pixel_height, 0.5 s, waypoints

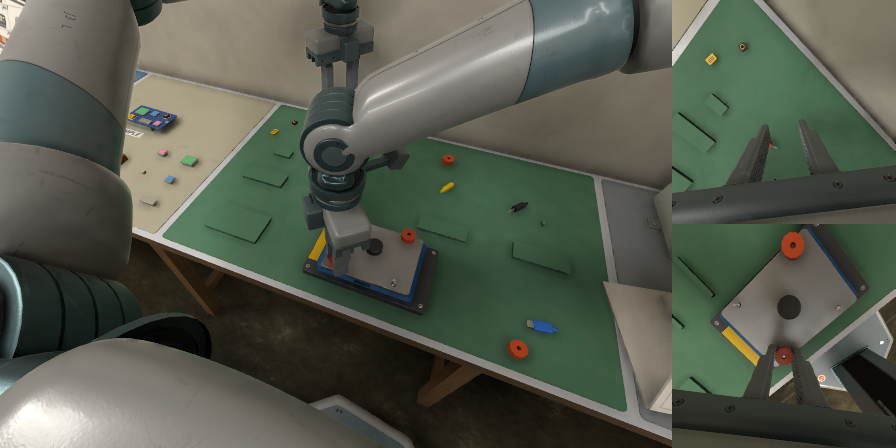R 2 459 277, 0 100 0, 31 0 -95, 25. L 8 407 654, 0 100 0, 86 0 50, 43. Base. Camera 513, 0 79 61, 100 0 0

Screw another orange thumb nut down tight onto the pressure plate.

R336259054500507500489 L339107105 B500500500
